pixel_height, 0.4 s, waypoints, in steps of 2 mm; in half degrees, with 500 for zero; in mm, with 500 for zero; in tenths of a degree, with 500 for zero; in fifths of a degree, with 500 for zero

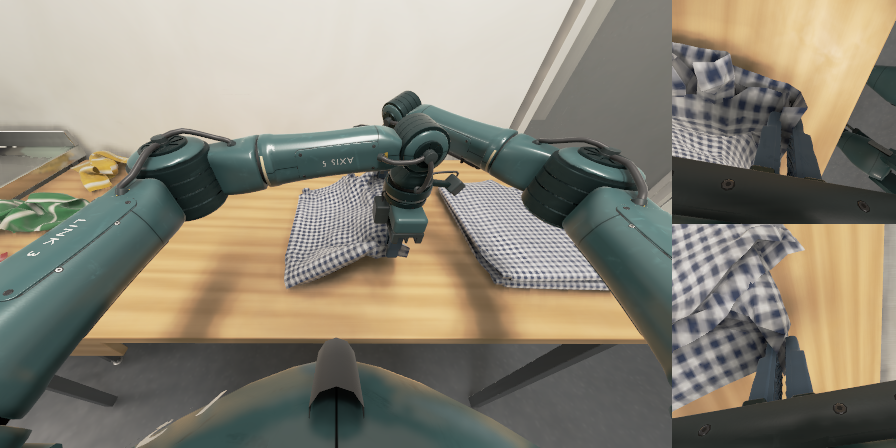R 131 342 581, 0 90 43, 0 -43 90, 6. L 107 340 295, -1 100 -1, 1 -1 -100, 8. Base. Head 0 43. Camera 1278, 0 68 73, 100 0 0

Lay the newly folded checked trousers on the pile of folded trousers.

R382170469502500500494 L392249469498500500497 B500449499
